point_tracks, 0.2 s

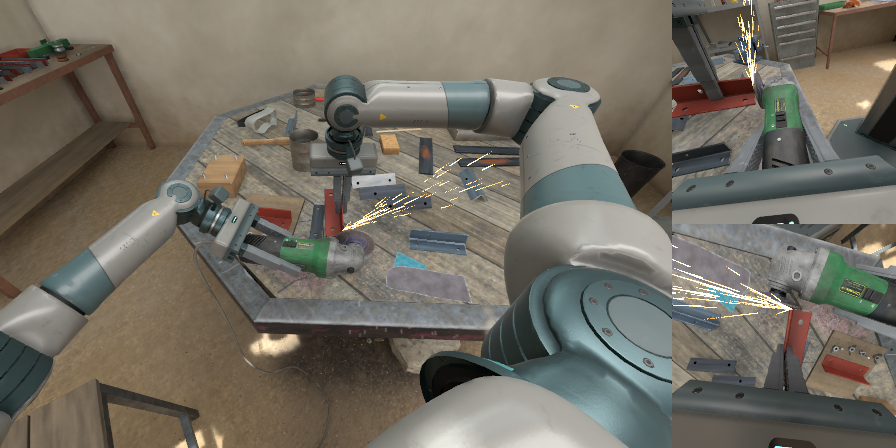R 12 -41 696, -1 62 78, -100 2 -4, 3. L -84 72 642, 85 44 28, -12 69 -71, 60. Base. Head -39 44. Camera 603, 0 -72 -70
0: (341.7, 166.6, 0.602)
1: (345.0, 205.7, 0.696)
2: (335.1, 205.9, 0.695)
10: (244.6, 232.3, 0.608)
11: (292.2, 271.0, 0.614)
12: (300.1, 242.7, 0.670)
base: (0.000, 0.000, 0.000)
head: (-0.673, 0.766)

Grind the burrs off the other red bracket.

0: (342.0, 166.0, 0.597)
1: (344.5, 205.6, 0.691)
2: (335.8, 205.7, 0.690)
10: (243.3, 231.2, 0.605)
11: (293.0, 266.3, 0.615)
12: (299.0, 241.6, 0.665)
